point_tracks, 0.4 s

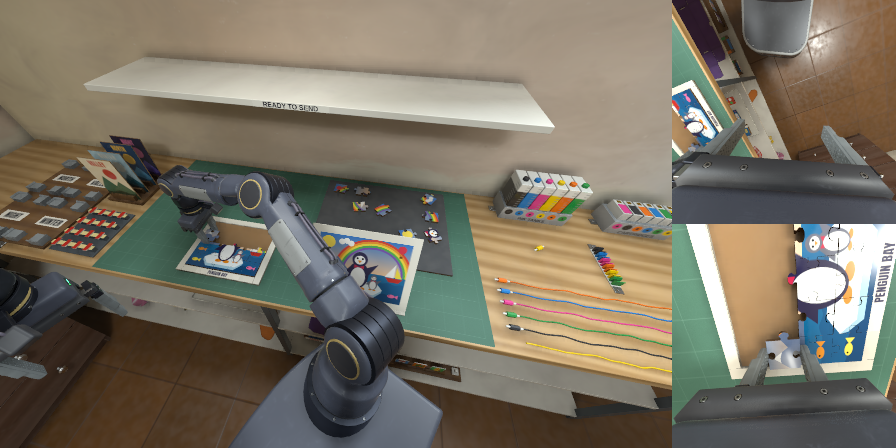R -423 33 832, 0 66 75, -19 74 -64, 45. L -425 189 412, 0 66 75, -60 60 -53, 110. Base. Head -53 49. Camera 675, 0 -66 -75
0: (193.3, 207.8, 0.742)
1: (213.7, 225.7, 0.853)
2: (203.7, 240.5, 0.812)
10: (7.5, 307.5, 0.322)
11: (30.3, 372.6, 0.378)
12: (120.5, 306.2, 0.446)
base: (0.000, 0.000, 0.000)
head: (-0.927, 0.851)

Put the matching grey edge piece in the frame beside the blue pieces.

0: (193.4, 207.9, 0.742)
1: (214.5, 224.6, 0.857)
2: (202.8, 241.9, 0.808)
10: (7.5, 307.5, 0.322)
11: (30.4, 372.5, 0.378)
12: (120.5, 306.1, 0.447)
base: (0.000, 0.000, 0.001)
